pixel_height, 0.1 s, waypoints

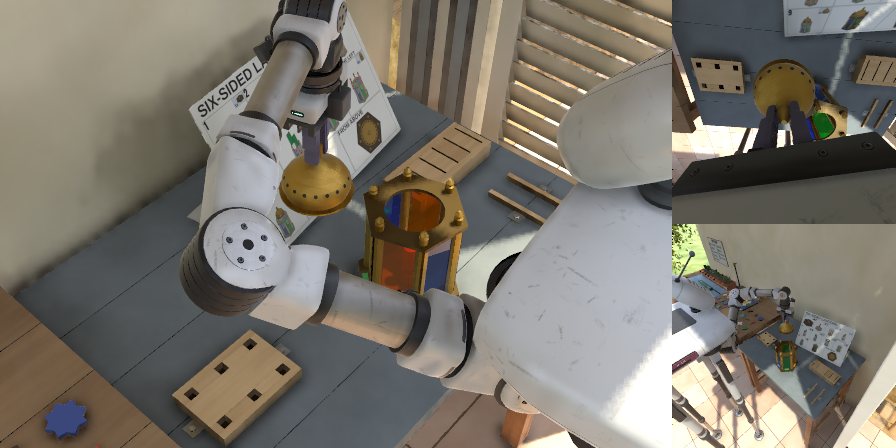R -21 815 927, 0 100 0, 40 0 92, 17. Base. Camera 1123, 1 72 69, 100 -1 0

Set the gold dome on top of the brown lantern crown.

R351149308500473500483 B499500500
